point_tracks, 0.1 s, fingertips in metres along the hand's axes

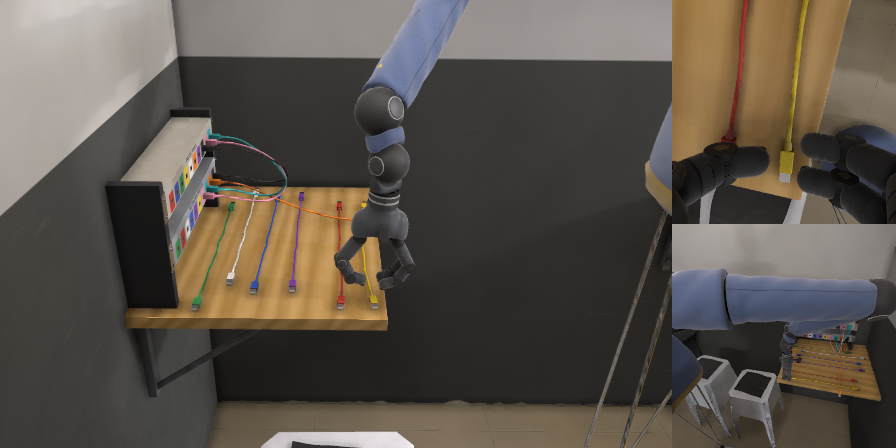R 72 121 1203, -10 89 44, 99 3 15, 23, tips 0 -23 158, 15 22 160, -15 22 160. Base. Camera 1557, 1 -88 -47
0: (377.5, 230.2, 1.150)
1: (359.6, 282.1, 1.200)
2: (380.2, 282.5, 1.206)
3 thumb: (0.000, -0.023, 0.158)
4 index: (0.015, 0.022, 0.160)
5 middle: (-0.015, 0.022, 0.160)
base: (0.000, 0.000, 0.000)

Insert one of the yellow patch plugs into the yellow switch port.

0: (377.8, 233.0, 1.152)
1: (360.0, 284.6, 1.201)
2: (380.6, 285.1, 1.208)
3 thumb: (0.000, -0.024, 0.158)
4 index: (0.015, 0.023, 0.160)
